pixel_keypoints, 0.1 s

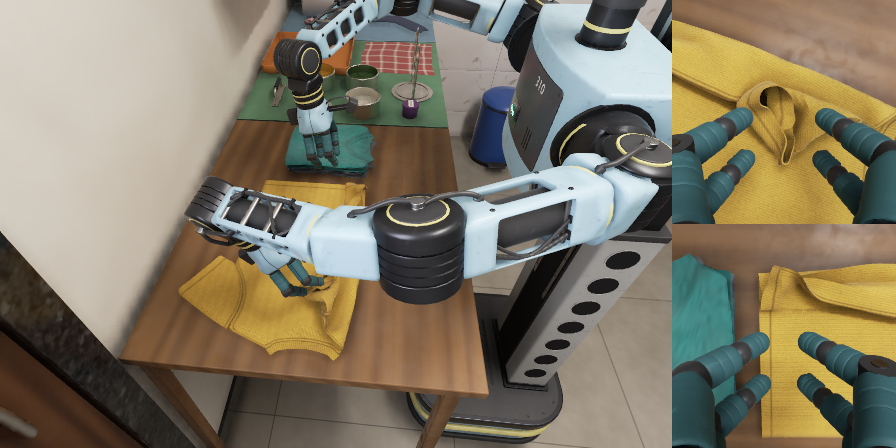R -20 -148 894, 23 69 69, -10 72 -69, 20, tips 19 -18 131, 19 18 131, -19 18 131, -19 -18 131. L -53 85 732, 54 50 68, 20 71 -68, 44, tips 19 30 131, 19 -30 131, -19 -31 131, -19 31 131. Base. Camera 658, -2 -69 -72

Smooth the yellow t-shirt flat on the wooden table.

R476326500491389502489407497t500500500i500500500m500500500r500500500 L427509491469585494465546490t500500500i500500500m500500500r500500500 B500500500
